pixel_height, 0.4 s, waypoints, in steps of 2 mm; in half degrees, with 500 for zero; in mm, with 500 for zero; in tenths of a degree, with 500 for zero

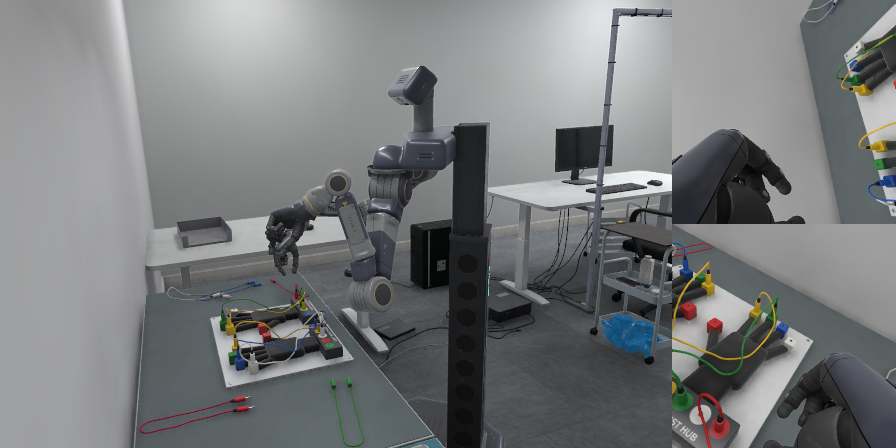R -186 569 1580, 15 95 -28, -88 0 -48, 12, tips 15 28 124, 15 66 125, 7 44 74, -10 40 66, -21 39 59. L -166 377 1199, -40 76 -50, 78 0 -63, 11, tips 15 -28 125, 15 -65 125, 6 -44 74, -10 -41 66, -21 -39 60. Base. Camera 1451, -1 25 97, 100 4 0

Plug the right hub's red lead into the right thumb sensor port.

R282266438546502525501t500500500i500500500m500500500r500500500l501500499 L276250537500500500501t500501500i500500500m500500500r500500500l500500500 B500500500
